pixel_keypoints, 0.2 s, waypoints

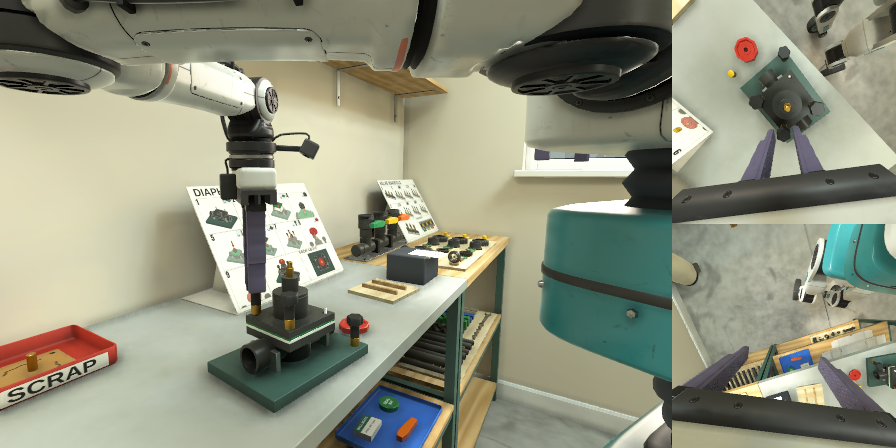R 436 -133 704, 0 99 13, -86 7 -51, 128. L -121 84 549, 0 99 14, 34 13 -93, 32. Base. Camera 1113, 0 -99 -13

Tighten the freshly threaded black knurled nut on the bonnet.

R730299500 L417463499426586524412578478 B500500500
